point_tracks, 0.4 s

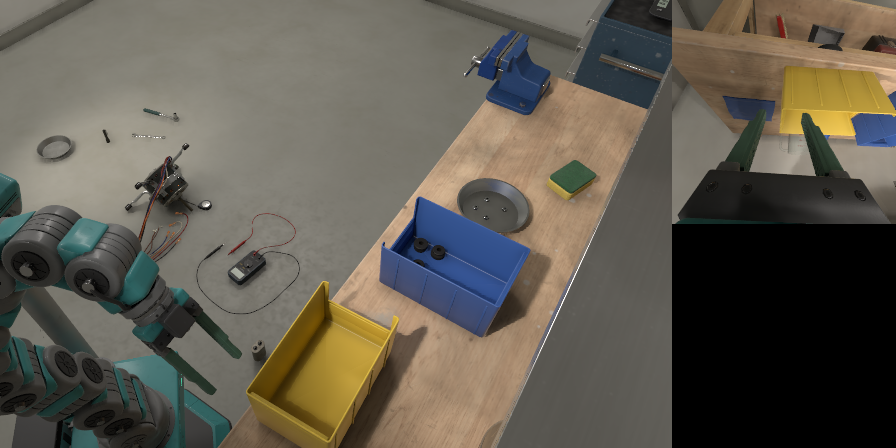R -171 215 799, 54 71 44, 50 -70 51, 52. Camera 1806, 1 -62 -78
0: (164.0, 316.3, 0.746)
1: (204.3, 388.5, 0.780)
2: (233.9, 348.0, 0.817)

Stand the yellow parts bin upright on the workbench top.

0: (166.2, 316.3, 0.747)
1: (206.1, 388.3, 0.782)
2: (235.6, 347.9, 0.819)
